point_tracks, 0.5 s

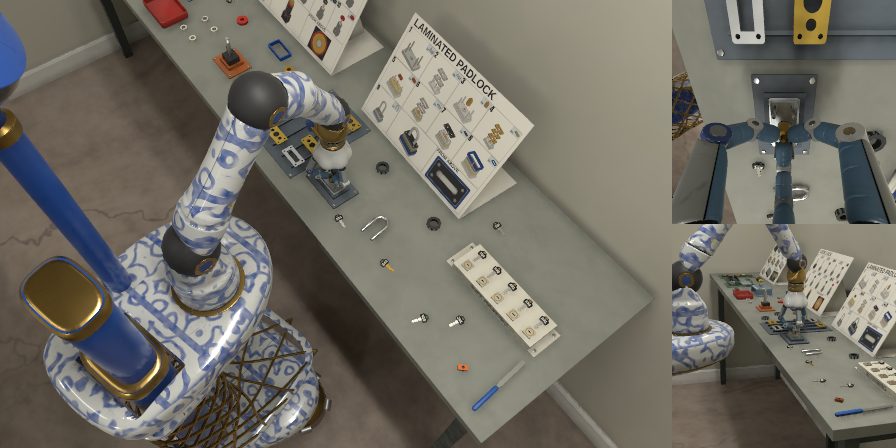R -10 -119 1493, -2 47 88, 99 -8 6, 10, tips 0 -14 133, 12 6 132, -11 6 133. Base. Camera 1285, 0 -49 -87
0: (331.4, 147.8, 1.387)
1: (324.9, 176.0, 1.492)
2: (336.8, 175.0, 1.494)
3: (0.000, -0.014, 0.133)
4: (0.012, 0.006, 0.132)
5: (-0.011, 0.006, 0.133)
base: (0.000, 0.000, 0.000)

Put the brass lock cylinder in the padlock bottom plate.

0: (330.9, 150.4, 1.395)
1: (326.5, 178.0, 1.501)
2: (334.4, 177.4, 1.502)
3: (0.000, -0.011, 0.131)
4: (0.009, 0.004, 0.131)
5: (-0.008, 0.003, 0.131)
